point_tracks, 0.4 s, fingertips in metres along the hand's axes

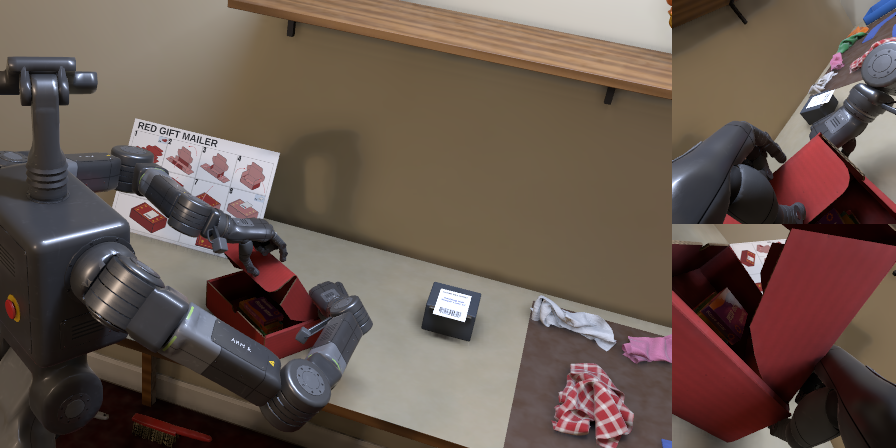R -30 207 1816, 0 48 88, -45 -78 43, 11, tips 14 29 124, 15 65 125, 7 43 74, -10 40 66, -22 39 59. L -145 86 1706, 25 74 62, -86 47 -21, 32, tips 14 -15 124, 15 -80 126, 6 -43 74, -10 -40 66, -22 -39 59. Base. Camera 1114, 12 -87 -48
0: (321.2, 292.4, 1.711)
1: (324.9, 319.1, 1.810)
2: (319.0, 308.0, 1.823)
3 thumb: (0.014, 0.029, 0.124)
4 index: (0.015, 0.065, 0.125)
5 middle: (0.007, 0.043, 0.074)
6 ring: (-0.010, 0.040, 0.066)
7 little: (-0.022, 0.039, 0.059)
10: (249.8, 221.4, 1.631)
11: (256.9, 268.7, 1.700)
12: (278.1, 257.2, 1.711)
13 thumb: (0.014, -0.015, 0.124)
14 index: (0.015, -0.080, 0.126)
15 middle: (0.006, -0.043, 0.074)
16 ring: (-0.010, -0.040, 0.066)
17 little: (-0.022, -0.039, 0.059)
base: (0.000, 0.000, 0.000)

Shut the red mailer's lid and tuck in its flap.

0: (321.1, 292.3, 1.712)
1: (324.7, 318.8, 1.810)
2: (319.0, 307.9, 1.823)
3 thumb: (0.016, 0.029, 0.124)
6 ring: (-0.010, 0.041, 0.066)
7 little: (-0.021, 0.039, 0.059)
10: (240.7, 242.2, 1.644)
11: (253.5, 286.1, 1.718)
12: (274.5, 272.2, 1.725)
13 thumb: (0.016, -0.013, 0.124)
17 little: (-0.021, -0.039, 0.059)
